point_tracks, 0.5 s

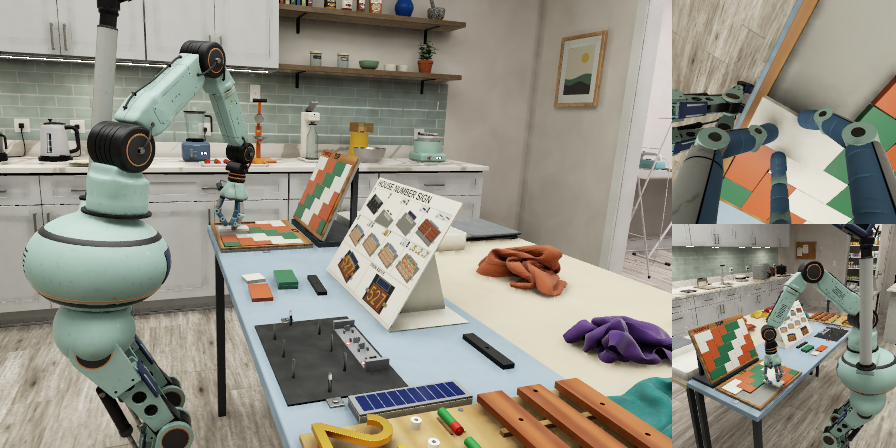R -368 -1 1746, -17 97 17, 93 11 34, 33, tips 0 -15 142, 28 8 146, -28 9 146. Base. Camera 1232, 3 -98 -21
0: (234.0, 188.9, 1.726)
1: (221.4, 221.9, 1.737)
2: (236.7, 223.6, 1.755)
3: (0.000, -0.015, 0.142)
4: (0.028, 0.008, 0.146)
5: (-0.028, 0.009, 0.146)
base: (0.000, 0.000, 0.000)

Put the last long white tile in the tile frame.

0: (234.1, 190.7, 1.727)
1: (224.1, 224.0, 1.742)
2: (235.2, 225.1, 1.754)
3: (0.000, -0.015, 0.143)
4: (0.009, 0.005, 0.139)
5: (-0.010, 0.005, 0.140)
